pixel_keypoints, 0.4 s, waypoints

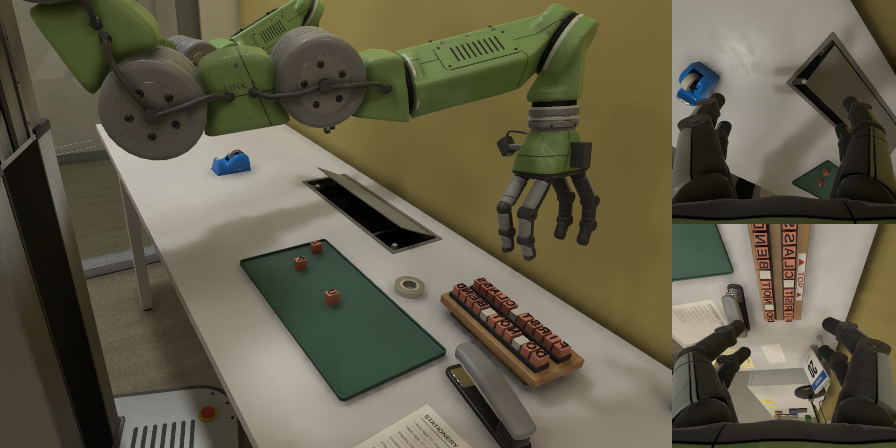R 288 21 643, 6 97 25, 89 -16 42, 86, tips 18 -51 146, 18 51 147, -18 51 147, -18 -51 147. L -86 -255 1171, -6 88 48, 95 20 -24, 126, tips 18 74 147, 18 -74 147, -18 -74 147, -18 74 147. Base. Camera 504, 6 -88 -48

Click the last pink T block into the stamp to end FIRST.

R711392491673530507726511503t500500500i500500500m500500500r500500500 L466273500
